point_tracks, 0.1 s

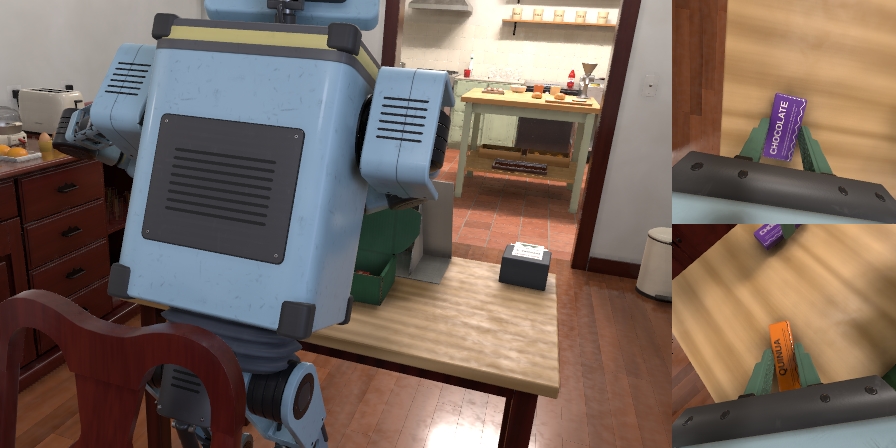R -229 135 1430, -40 66 64, 76 -16 63, 29. L -347 72 1609, 1 89 46, 92 18 -36, 41. Base. Camera 619, 5 -95 -32
0: (256.5, 247.3, 1.354)
1: (232.5, 280.6, 1.415)
2: (249.7, 276.3, 1.446)
10: (203.7, 210.0, 1.553)
11: (218.0, 251.3, 1.598)
12: (199.4, 247.0, 1.620)
base: (0.000, 0.000, 0.000)

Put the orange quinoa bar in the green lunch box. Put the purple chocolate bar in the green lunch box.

0: (256.6, 235.2, 1.344)
1: (233.5, 269.1, 1.407)
2: (248.7, 265.4, 1.435)
10: (203.9, 199.3, 1.544)
11: (217.0, 240.9, 1.591)
12: (200.9, 237.3, 1.609)
